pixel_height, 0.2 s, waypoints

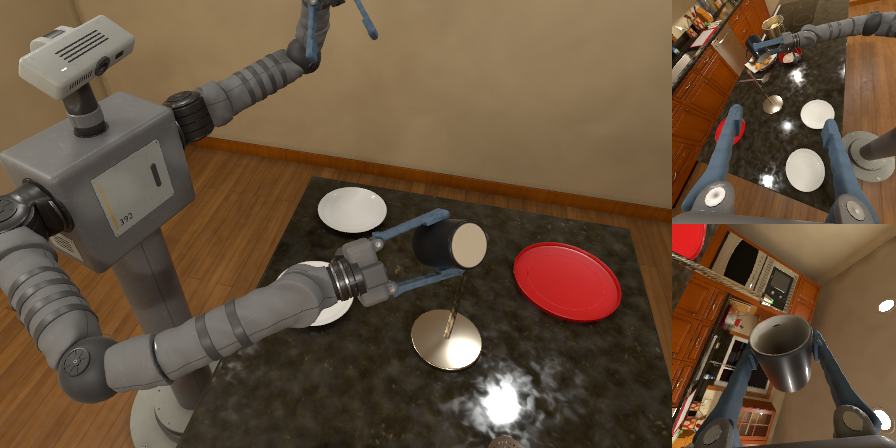R 178 543 532, 94 -17 30, -31 -79 53, 77. L 11 398 970, 17 60 -78, -91 40 10, 124. Camera 922, 0 69 73, 100 0 0

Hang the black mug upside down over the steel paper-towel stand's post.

R455229393478501488490 L340043523
